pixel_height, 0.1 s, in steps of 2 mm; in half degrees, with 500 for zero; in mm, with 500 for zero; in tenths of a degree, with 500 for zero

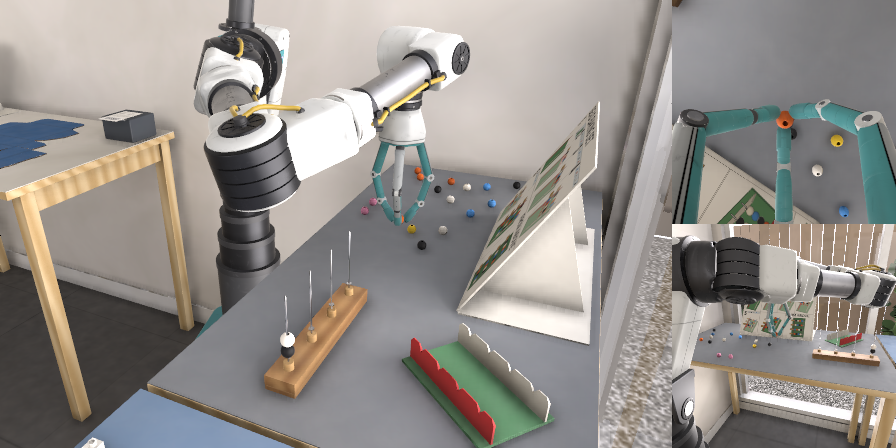R 114 402 884, 1 100 1, 21 -1 98, 12, tips 0 -11 198, 11 7 199, -13 7 199. Base. Camera 1283, 0 43 91, 100 0 0

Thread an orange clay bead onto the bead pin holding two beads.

R389214457499494500488t500509497i487492495m513492495 B500500500
